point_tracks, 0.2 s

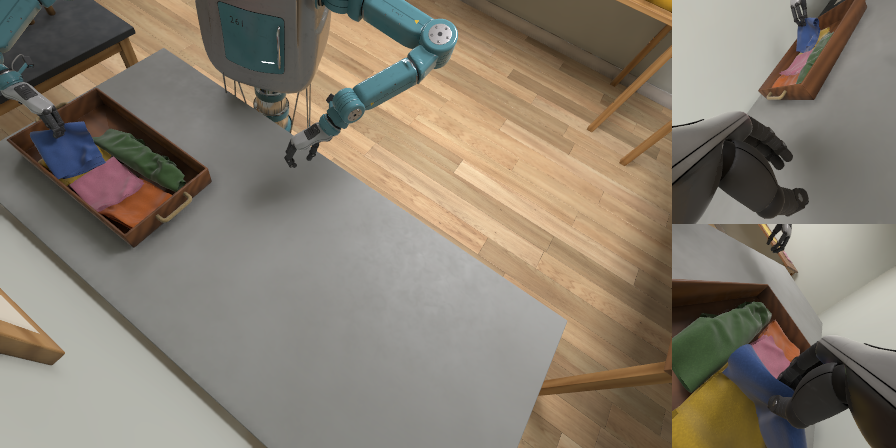R -796 -264 1036, -6 66 75, 87 40 -29, 1, tips 16 41 123, 21 57 125, 4 56 124. L -103 -192 1079, -20 50 85, 88 -30 38, 36, tips 15 -21 124, 21 -72 126, 4 -72 125. Base. Camera 1792, 12 -47 -87
0: (31.5, 90.9, 0.947)
1: (52.9, 129.1, 1.039)
2: (57.6, 131.5, 1.033)
3: (0.016, 0.041, 0.123)
4: (0.021, 0.057, 0.125)
5: (0.004, 0.056, 0.124)
10: (305.3, 129.3, 0.978)
11: (308.7, 156.0, 1.090)
12: (291.4, 160.4, 1.069)
13: (0.015, -0.021, 0.124)
14: (0.021, -0.072, 0.126)
15: (0.004, -0.072, 0.125)
base: (0.000, 0.000, 0.000)

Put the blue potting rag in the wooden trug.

0: (31.6, 91.7, 0.952)
1: (53.0, 129.7, 1.044)
2: (57.5, 132.0, 1.038)
3: (0.017, 0.050, 0.119)
4: (0.020, 0.049, 0.122)
5: (0.005, 0.053, 0.123)
10: (305.3, 129.3, 0.978)
11: (308.8, 156.0, 1.090)
12: (291.3, 160.4, 1.069)
15: (0.004, -0.072, 0.126)
